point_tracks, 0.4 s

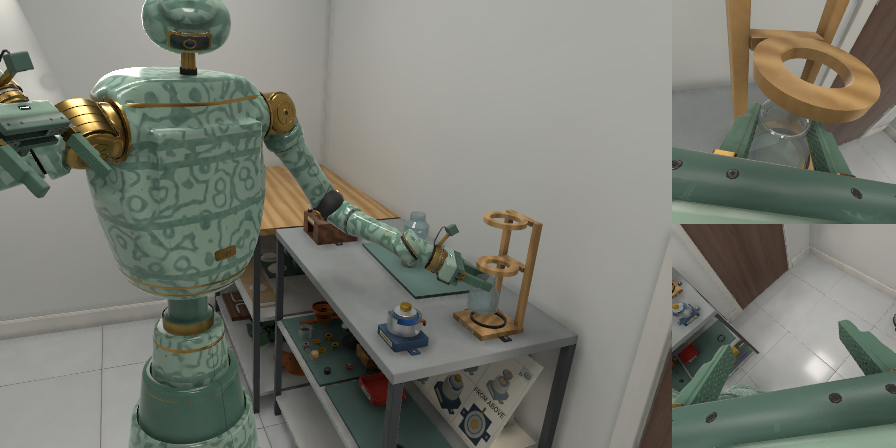R -360 -64 711, 70 72 3, -25 28 -93, 110. L 375 143 1307, 91 41 2, -13 34 -93, 49. Base. Camera 673, 5 -94 -34
0: (8.4, 112.4, 0.707)
1: (102.8, 167.3, 0.771)
2: (33.9, 186.0, 0.650)
10: (440.7, 260.7, 1.305)
11: (486.0, 286.3, 1.275)
12: (482.4, 274.2, 1.339)
base: (0.000, 0.000, 0.000)

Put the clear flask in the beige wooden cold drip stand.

0: (8.3, 112.4, 0.707)
1: (102.7, 167.2, 0.771)
2: (33.8, 185.9, 0.650)
10: (447.5, 268.7, 1.296)
11: (493.0, 293.8, 1.270)
12: (489.5, 283.0, 1.326)
